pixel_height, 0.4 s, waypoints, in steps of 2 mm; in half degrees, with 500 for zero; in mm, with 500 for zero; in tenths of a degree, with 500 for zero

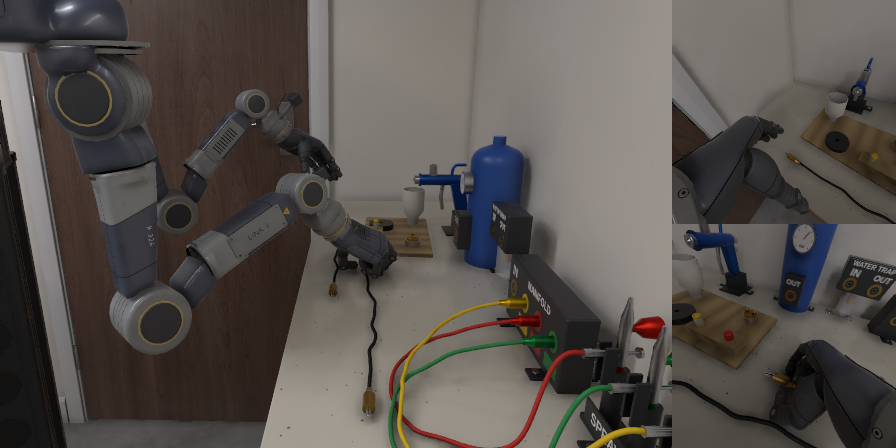R 57 383 943, 0 90 44, 100 0 -1, 16, tips 17 25 106, 17 69 107, 6 43 74, -10 40 66, -21 39 60. L -34 262 1238, 37 88 -30, -62 0 -79, 96, tips 15 12 123, 21 -106 124, 4 -106 125, -13 -107 122, -28 -104 102. Base. Camera 1179, 0 29 96, 100 0 0

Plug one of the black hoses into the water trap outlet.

R364270398500500500492t500504500i500492500m500500500r500500500l500500500 L321177459 B500500500
